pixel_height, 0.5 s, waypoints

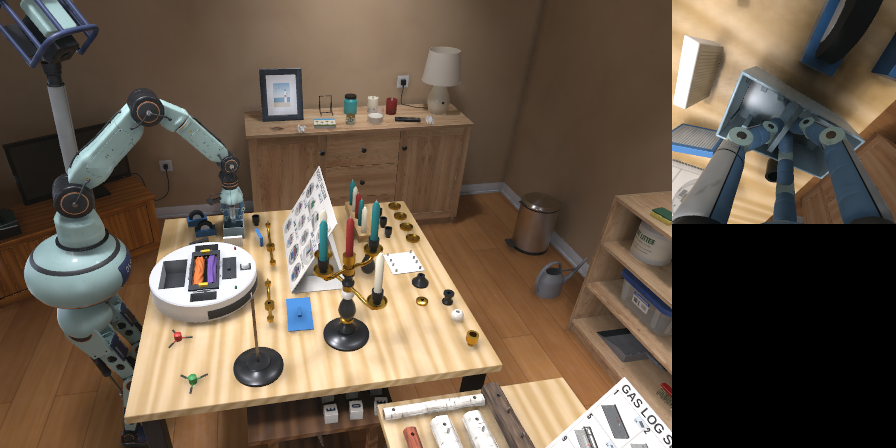R -387 1030 1649, -1 100 0, -18 0 98, 7, tips 0 -9 149, 10 9 148, -10 9 148. Base. Camera 1080, 1 53 85, 100 -2 0

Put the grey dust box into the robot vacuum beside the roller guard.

R232215070500500500493t500517488i499490496m502491496 B500500500
